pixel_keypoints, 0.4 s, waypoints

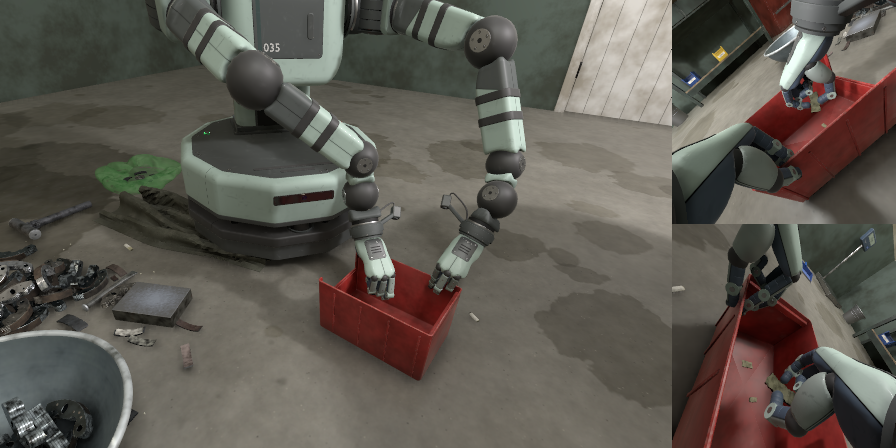R 84 138 758, -4 85 52, 33 50 -80, 6, tips 14 25 90, 15 51 91, 5 37 55, -8 35 48. L 199 122 757, -21 76 62, 57 -42 71, 0, tips 13 -30 105, 20 -41 105, 5 -42 104, -8 -36 48. Camera 603, 4 -85 -52

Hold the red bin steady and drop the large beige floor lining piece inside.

R547545519539612514544622521m500500500r500499500 L623525500t501491497i498505498m500502499r500500500
